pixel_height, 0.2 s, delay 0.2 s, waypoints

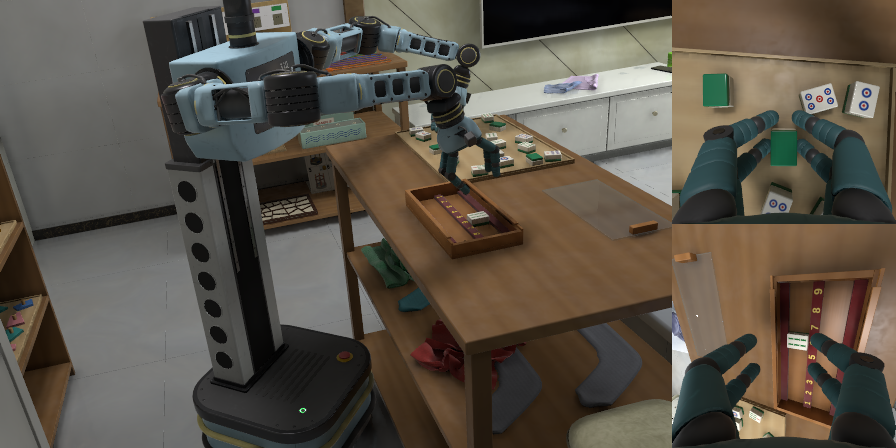R 234 523 1284, 35 94 1, -91 35 -22, 55, tips 19 -36 131, 19 36 131, -19 35 131, -19 -36 131. L 244 605 1878, -40 91 -12, -28 0 96, 12, tips 19 15 129, 19 -13 128, -19 -21 131, -19 21 131. Base. Camera 648, -5 42 91, 99 11 0

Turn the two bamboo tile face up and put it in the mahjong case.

R471164152572483473499t500500500i500500500m500500500r500500500 L440103133486521479511t500504502i500493503m500501500r500499500 B500500500
